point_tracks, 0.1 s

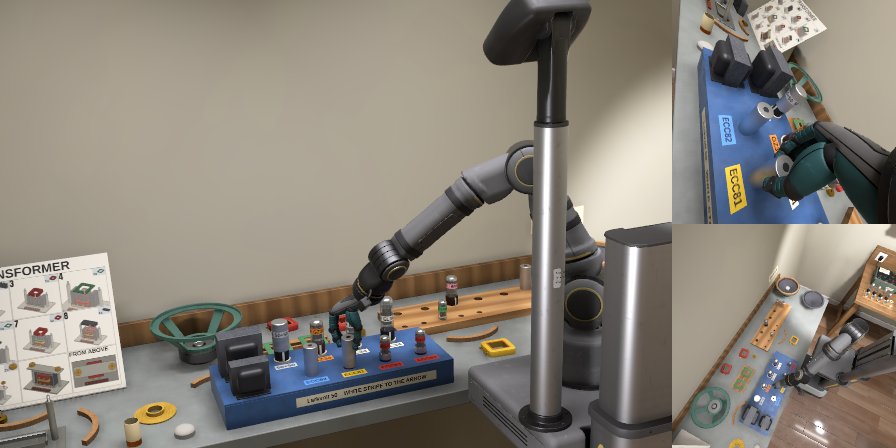R 22 242 1621, 7 96 27, -80 -11 59, 23, tips 13 19 105, 18 54 105, 3 54 105. Base. Camera 793, -5 -96 -28
0: (341.8, 286.3, 1.589)
1: (354.4, 343.7, 1.608)
2: (337.5, 339.5, 1.634)
3: (0.013, 0.019, 0.105)
4: (0.018, 0.054, 0.105)
5: (0.003, 0.054, 0.105)
base: (0.000, 0.000, 0.000)

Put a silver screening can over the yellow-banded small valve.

0: (341.9, 287.3, 1.589)
1: (351.7, 343.9, 1.613)
2: (340.5, 341.2, 1.630)
3: (0.014, 0.021, 0.104)
4: (0.018, 0.053, 0.105)
5: (0.003, 0.052, 0.105)
